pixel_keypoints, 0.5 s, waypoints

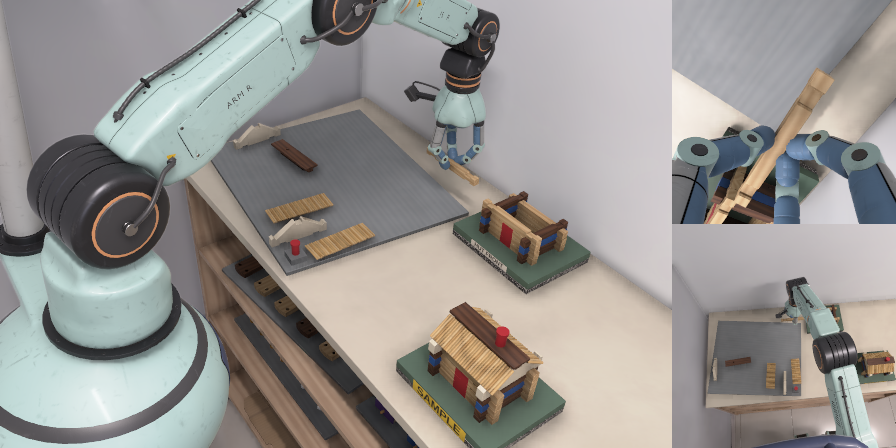R 216 -120 1302, 0 78 62, 83 -34 44, 7, tips 0 -16 147, 6 7 144, -6 7 143. Base. Camera 828, 0 -78 -63

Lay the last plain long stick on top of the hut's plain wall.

R686345451672436456680430454t500512494i494493496m506493496
